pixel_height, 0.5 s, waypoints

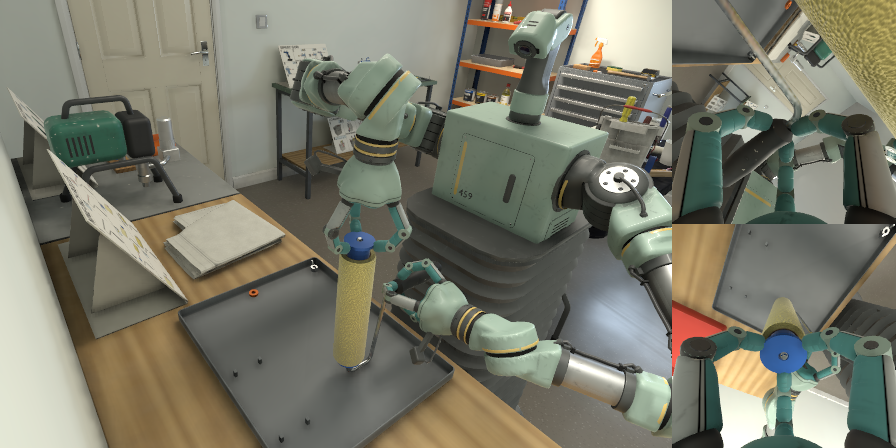R 57 356 551, -5 100 3, 78 2 62, 44, tips 0 -31 134, 27 14 133, -25 14 132. L 138 483 625, -62 12 77, -77 -25 -58, 23, tips 0 17 129, 21 -10 131, -16 -6 131. Base. Camera 654, 3 50 87, 100 -6 0

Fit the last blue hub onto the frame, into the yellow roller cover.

R358249289500500500485t500504497i496498499m503498499 L394281170500500500485t501498499i476506484m520501487 B500500500
